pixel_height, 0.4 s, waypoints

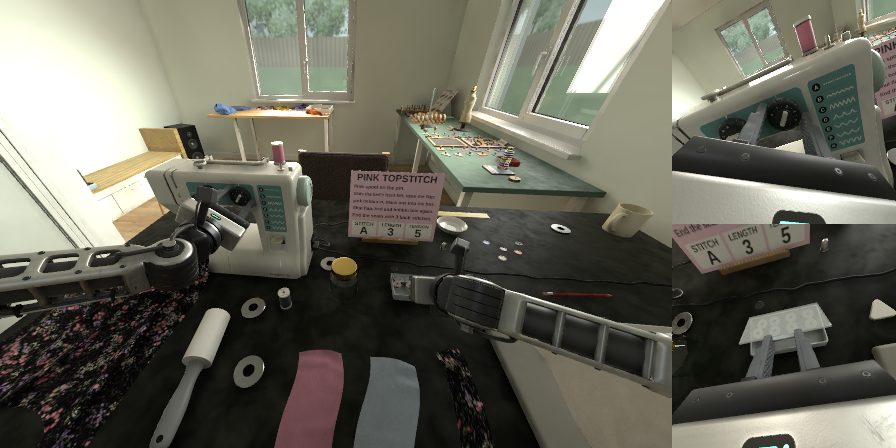R 207 411 349, 7 69 72, 100 0 -9, 29. L -220 237 448, 11 0 99, 80 59 -9, 46. Base. Head 6 34. Camera 478, 0 56 83, 100 0 0

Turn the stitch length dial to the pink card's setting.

R423297035496500500490 L237198241502499517490 B500500500 E500500
